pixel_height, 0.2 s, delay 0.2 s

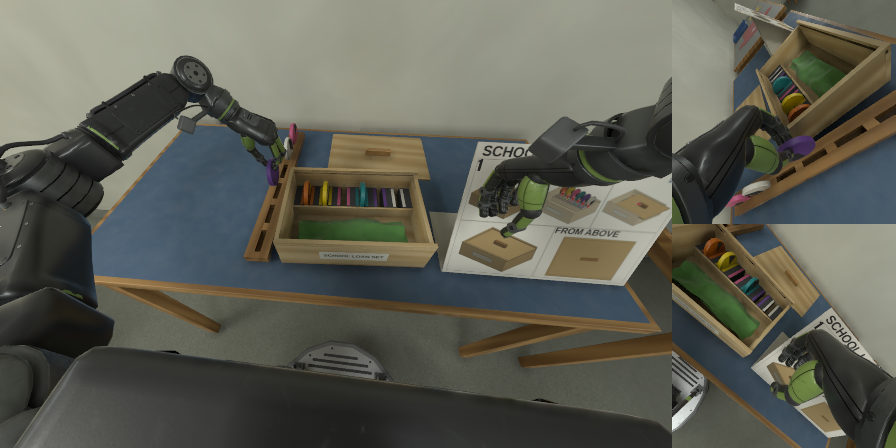R 265 292 222, 3 98 -22, -10 22 97, 34, tips 15 23 124, 21 71 125, 4 71 125, -13 72 122, -28 74 109. L -177 384 481, 2 100 9, -100 2 9, 7, tips 16 -38 123, 24 -60 124, 6 -60 124, -10 -43 56, -22 -42 51. Base. Camera 518, 0 81 59, 100 0 0

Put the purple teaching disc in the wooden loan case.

R497219227500500500501t500500500i500500500m500500500r500500500l500500500 L289147188501499500493t501485494i499507497m499507497r500500500l500500500 B500500500
